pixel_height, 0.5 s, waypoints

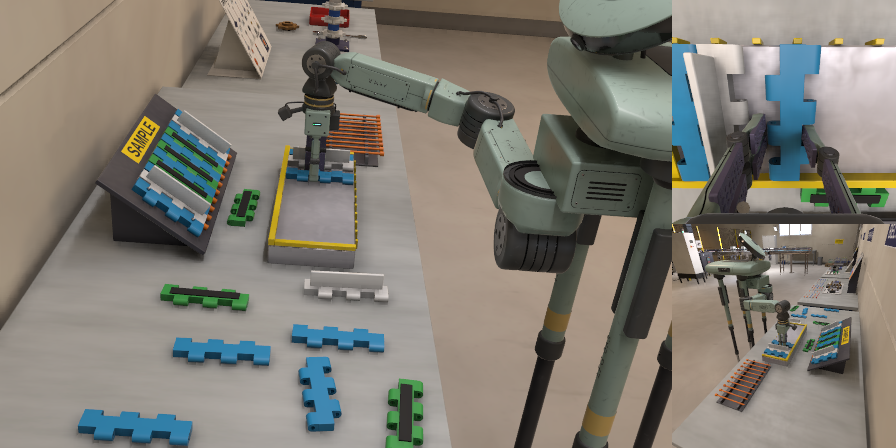R 4 708 1592, 0 100 -1, -1 -1 -100, 41. Base. Camera 769, 3 47 88, 100 -7 0

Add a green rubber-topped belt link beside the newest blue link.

R314149106501497500500 B500500500
